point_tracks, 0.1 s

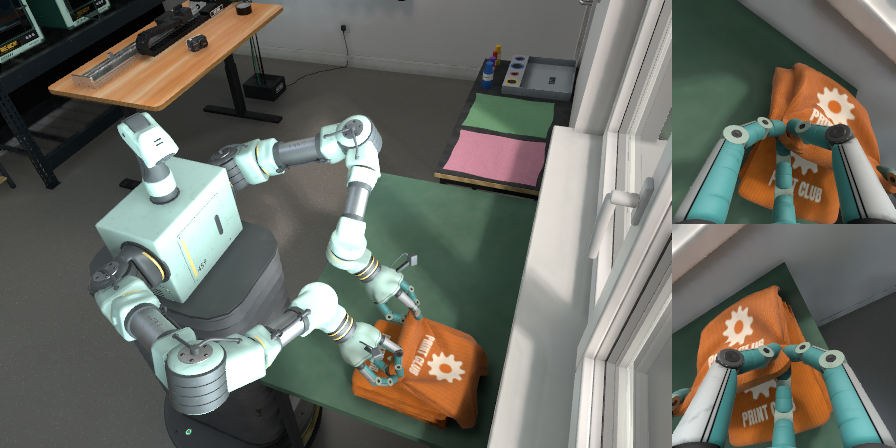R 123 320 1060, 68 67 29, -73 63 27, 3, tips 0 -11 145, 6 3 143, -9 5 144. L 184 212 1170, 68 67 28, 36 2 -93, 4, tips 0 12 145, 7 -3 143, -8 -5 143. Base. Camera 1094, -9 -73 -68
0: (355.1, 339.8, 1.025)
1: (397.2, 370.9, 1.056)
2: (388.9, 376.8, 1.063)
3: (0.000, -0.011, 0.145)
4: (0.006, 0.003, 0.143)
5: (-0.009, 0.005, 0.144)
10: (379.7, 280.7, 1.136)
11: (416.1, 314.4, 1.159)
12: (410.9, 312.5, 1.181)
13: (0.000, 0.012, 0.145)
14: (0.007, -0.003, 0.143)
15: (-0.008, -0.005, 0.143)
base: (0.000, 0.000, 0.000)

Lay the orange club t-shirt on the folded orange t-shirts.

0: (348.6, 340.9, 1.037)
1: (390.1, 371.9, 1.069)
2: (382.5, 377.4, 1.074)
3: (0.000, 0.004, 0.136)
4: (-0.010, -0.006, 0.131)
5: (0.009, -0.006, 0.132)
10: (373.5, 282.1, 1.148)
11: (409.2, 315.3, 1.173)
12: (405.0, 313.7, 1.192)
13: (0.000, -0.002, 0.136)
14: (-0.010, 0.005, 0.131)
15: (0.008, 0.005, 0.132)
